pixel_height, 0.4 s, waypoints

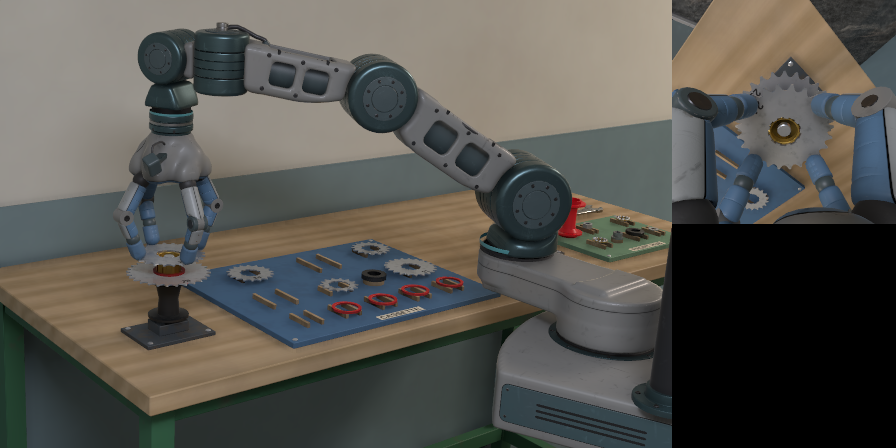R -208 478 1496, 0 100 0, -62 0 78, 75, tips 0 -47 158, 48 0 157, 0 47 158, -46 0 158. Base. Camera 605, 1 28 96, 100 -5 0

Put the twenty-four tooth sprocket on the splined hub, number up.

R169248119500500500485t500509498i488500498m500487497r513500497 B500500500
